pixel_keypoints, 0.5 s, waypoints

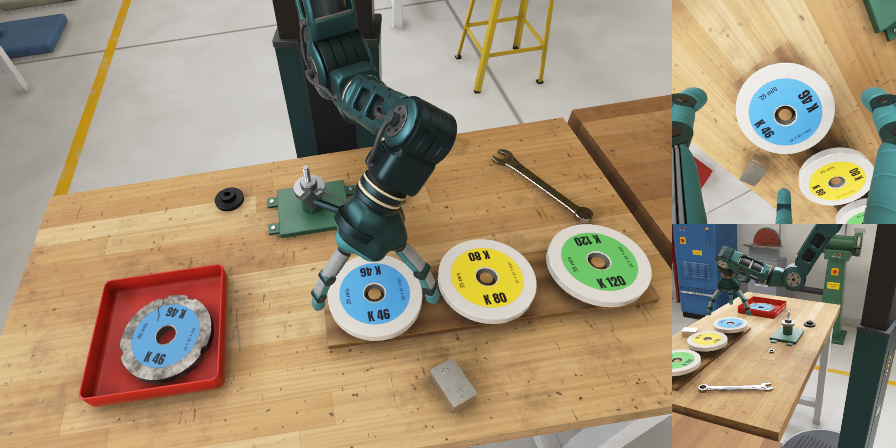R 55 72 688, 8 63 77, 85 -45 27, 148, tips 0 -93 148, 80 46 148, -80 46 148. Base. Camera 697, -9 -63 -77

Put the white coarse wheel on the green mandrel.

R534537583494641575578565569t500500500i500500500m500500499 B500500500
